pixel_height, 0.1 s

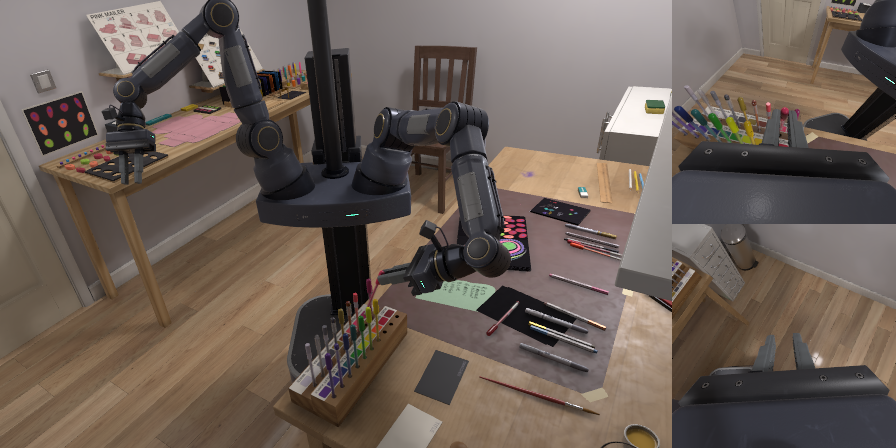R -568 473 1095, -2 80 -60, -100 0 4, 24. L 45 623 806, -82 43 38, 42 0 91, 10. Base. Camera 820, -5 51 86, 100 10 0

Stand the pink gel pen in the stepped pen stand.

R130178347500500500500 L383282181500500500490 B500500500
